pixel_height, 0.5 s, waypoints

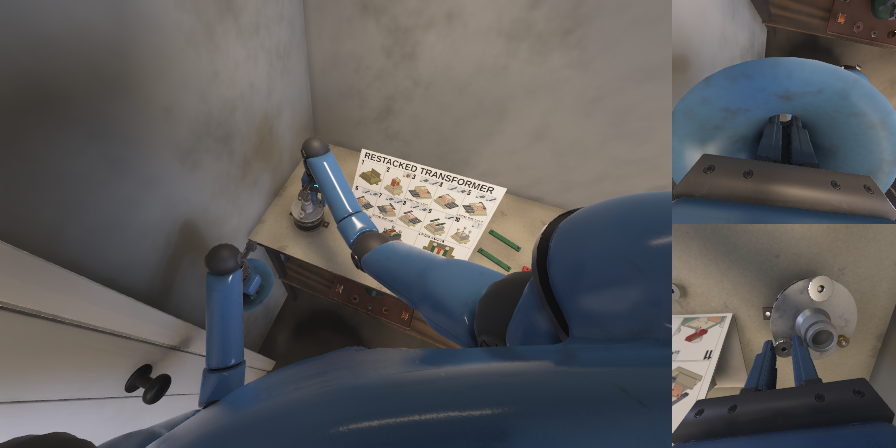R -55 695 541, 0 100 0, -97 0 24, 24. L -248 745 240, 0 100 0, 92 0 -40, 13. Base. Head -17 57. Camera 798, 0 84 54, 100 0 0

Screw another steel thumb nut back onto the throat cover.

R319200104500637500476 L251291053500500500505 B500500500
